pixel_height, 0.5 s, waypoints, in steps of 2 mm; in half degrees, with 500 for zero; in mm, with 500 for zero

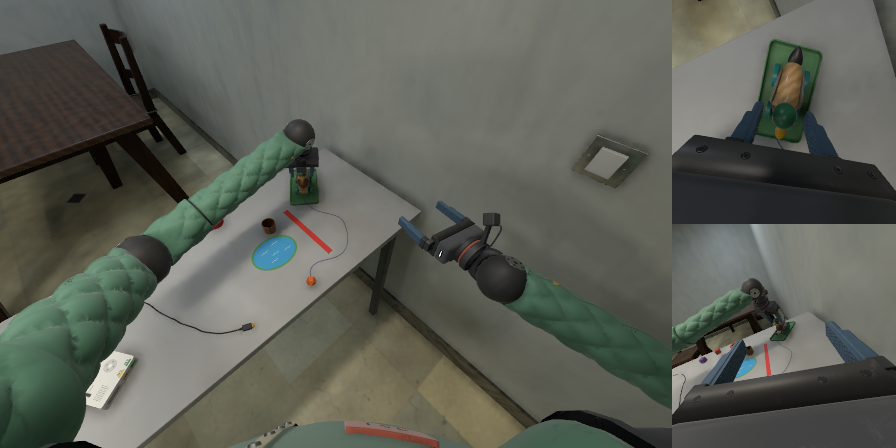R 201 495 449, -53 7 85, 85 11 52, 110. L -120 654 791, -8 94 34, 99 5 10, 56. Camera 1551, 0 76 65, 100 0 0

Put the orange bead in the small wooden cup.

R422213528500500500500 L301168471500501500500
